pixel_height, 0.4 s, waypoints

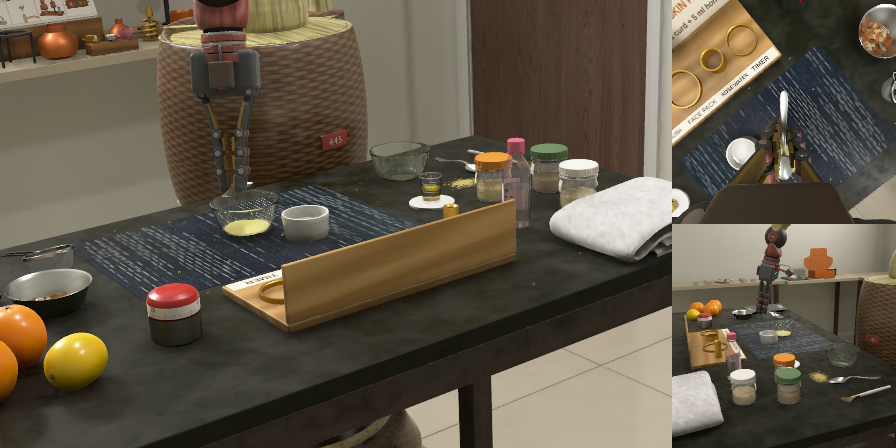R -175 431 1522, -1 97 -22, -100 0 6, 7. Camera 540, -2 32 95, 100 6 0

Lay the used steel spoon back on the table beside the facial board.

R256214077520527496493
